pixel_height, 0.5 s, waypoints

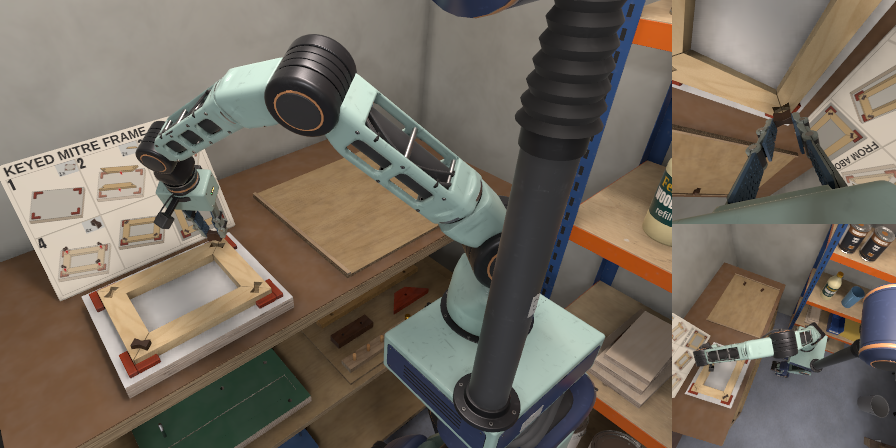R -292 627 840, 5 91 40, -99 -1 13, 29. Base. Camera 732, -2 60 80, 100 4 0

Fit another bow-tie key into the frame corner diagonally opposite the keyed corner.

R212232091500500500490
